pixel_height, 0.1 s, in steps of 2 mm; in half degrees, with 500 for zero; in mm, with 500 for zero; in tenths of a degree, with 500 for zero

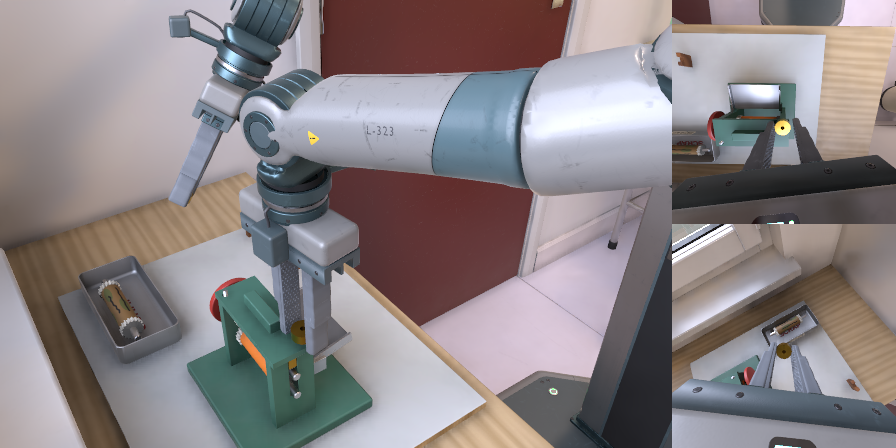R -206 450 719, -47 86 -18, 2 22 98, 27. L -41 504 512, 1 100 1, 68 0 -73, 33. Base. Camera 1428, -1 58 82, 100 1 0

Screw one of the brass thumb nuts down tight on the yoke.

R183189489500500500496 L303329461499424500500 B500500500
